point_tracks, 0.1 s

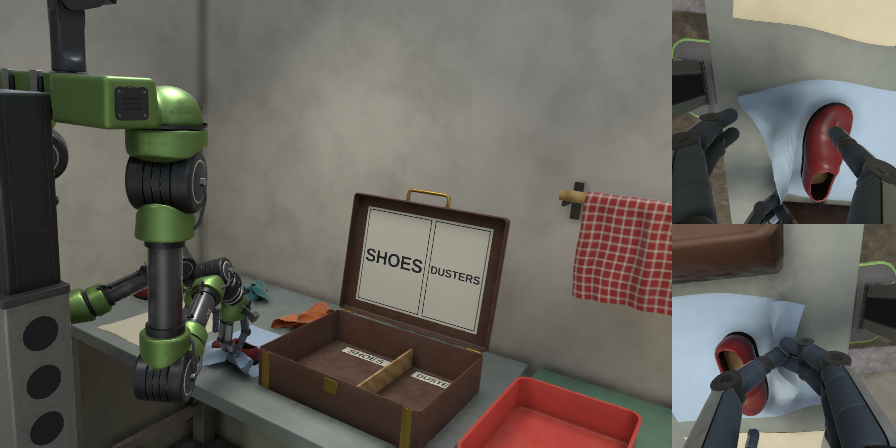R -265 329 1528, -5 97 22, -58 16 -80, 0, tips 0 -7 145, 12 4 146, -12 4 146. L -375 303 1605, -6 97 23, 58 -15 80, 99, tips 0 59 145, 12 -58 147, -12 -57 146. Base. Camera 1532, 5 -97 -23
0: (234.3, 305.4, 1.501)
1: (236.7, 347.3, 1.536)
2: (231.2, 349.8, 1.520)
3: (0.000, -0.007, 0.145)
4: (0.012, 0.004, 0.146)
5: (-0.012, 0.004, 0.146)
10: (198.8, 291.8, 1.577)
11: (214.7, 326.6, 1.652)
12: (181.5, 339.8, 1.557)
13: (0.000, 0.059, 0.145)
14: (0.012, -0.058, 0.147)
15: (-0.012, -0.057, 0.146)
base: (0.000, 0.000, 0.000)

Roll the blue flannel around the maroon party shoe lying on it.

0: (233.0, 307.1, 1.499)
1: (235.4, 349.0, 1.534)
2: (229.9, 351.5, 1.518)
3: (0.000, 0.020, 0.128)
4: (0.012, -0.016, 0.135)
5: (-0.012, -0.017, 0.134)
10: (197.7, 292.5, 1.574)
11: (210.8, 328.5, 1.640)
12: (183.5, 339.3, 1.562)
13: (0.000, 0.046, 0.145)
14: (0.012, -0.046, 0.147)
15: (-0.012, -0.044, 0.146)
